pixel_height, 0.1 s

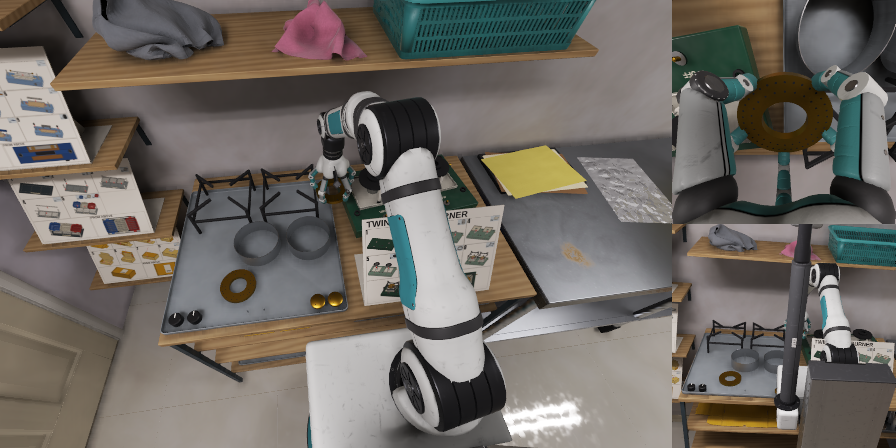R -9 718 679, 0 100 0, -69 0 73, 106, tips 0 -59 146, 57 -19 146, 35 49 146, -37 51 146, -55 -17 146. Base. Camera 896, 0 81 59, 100 0 0

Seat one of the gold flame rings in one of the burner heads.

R345180182500500500485t500517497i476512496m484478495r519479496l526506495 B500500500
